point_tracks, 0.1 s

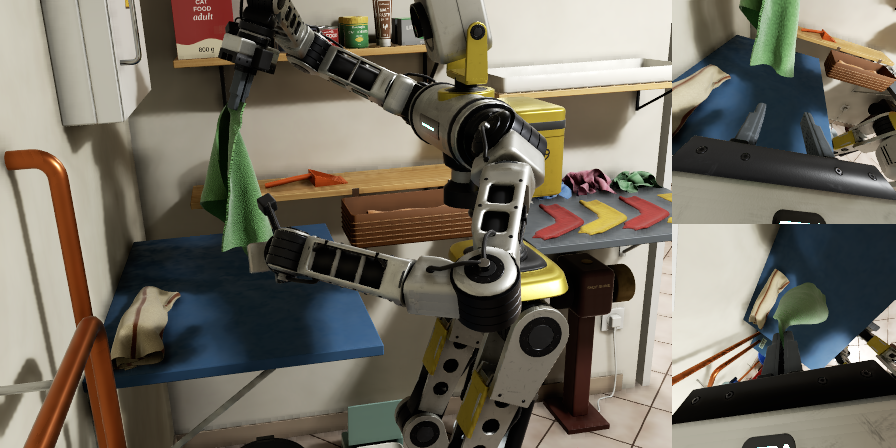R -192 -232 1309, -30 93 20, 57 1 82, 3. L -103 57 1194, -18 8 98, 98 -11 19, 50. Base. Camera 588, -5 -95 -31
0: (252.2, 41.2, 1.285)
1: (231.0, 101.7, 1.299)
2: (239.3, 103.6, 1.318)
10: (283.6, 253.2, 1.076)
11: (296.1, 253.1, 1.200)
12: (256.7, 258.1, 1.187)
base: (0.000, 0.000, 0.000)

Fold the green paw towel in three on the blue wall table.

0: (252.3, 41.2, 1.285)
1: (230.8, 101.6, 1.299)
2: (239.5, 103.6, 1.319)
